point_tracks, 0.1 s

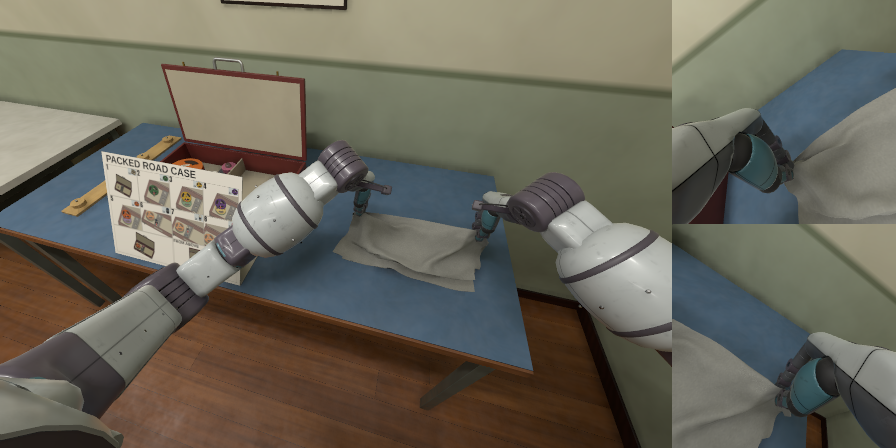R 389 22 717, 1 67 75, 31 -71 63, 0, tips 21 46 154, 31 63 155, 4 58 153. L 71 -47 788, 0 67 74, -32 70 -64, 0, tips 24 -48 153, 31 -59 154, 11 -62 155. Base. Head 15 48. Camera 660, 0 -68 -74
0: (499.1, 198.5, 0.628)
1: (479.3, 233.8, 0.711)
2: (479.0, 228.4, 0.723)
3: (0.021, 0.046, 0.154)
4: (0.031, 0.063, 0.155)
5: (0.004, 0.058, 0.153)
10: (361.9, 174.6, 0.698)
11: (357.9, 209.4, 0.781)
12: (359.7, 204.9, 0.794)
13: (0.024, -0.048, 0.153)
14: (0.031, -0.059, 0.154)
15: (0.011, -0.062, 0.155)
base: (0.000, 0.000, 0.000)
head: (0.253, 0.830)

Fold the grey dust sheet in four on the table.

0: (493.8, 198.9, 0.667)
1: (475.6, 232.1, 0.750)
2: (475.4, 226.9, 0.763)
3: (0.026, 0.085, 0.135)
4: (0.028, 0.037, 0.142)
5: (0.007, 0.048, 0.147)
10: (363.1, 176.0, 0.738)
11: (359.4, 208.8, 0.822)
12: (361.0, 204.5, 0.834)
13: (0.026, -0.083, 0.137)
14: (0.028, -0.037, 0.142)
15: (0.007, -0.048, 0.148)
